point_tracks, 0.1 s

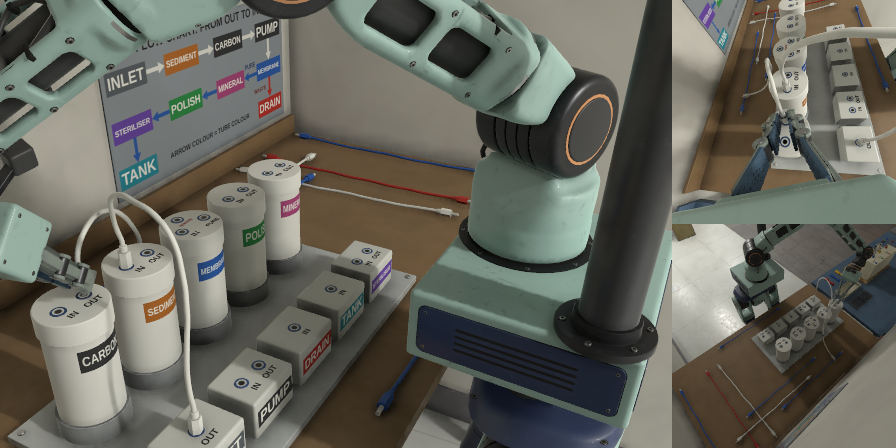R -298 59 750, 16 30 94, 97 12 -21, 14. Base. Camera 626, 1 -88 -48
0: (2.2, 246.7, 0.637)
1: (56.0, 273.1, 0.753)
2: (83.1, 277.4, 0.746)
base: (0.000, 0.000, 0.000)

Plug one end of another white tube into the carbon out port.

0: (5.3, 255.3, 0.643)
1: (63.6, 281.7, 0.758)
2: (79.5, 284.2, 0.754)
